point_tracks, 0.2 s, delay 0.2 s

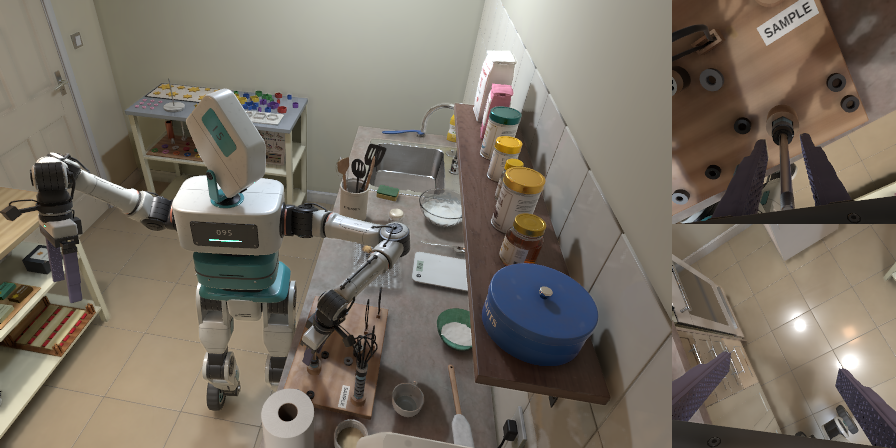R -628 144 1056, -4 95 30, -69 -25 68, 128. L -70 381 1321, -23 68 69, -55 49 -67, 40. Base. Camera 1193, 4 -79 -61
0: (58.3, 236.2, 1.019)
1: (75.1, 296.2, 1.006)
2: (56.8, 274.5, 1.106)
10: (319.8, 332.4, 1.238)
11: (305.0, 360.8, 1.301)
12: (317.0, 346.8, 1.341)
base: (0.000, 0.000, 0.000)

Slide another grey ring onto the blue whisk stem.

10: (312.2, 322.9, 1.267)
11: (297.1, 347.4, 1.339)
12: (311.1, 335.2, 1.374)
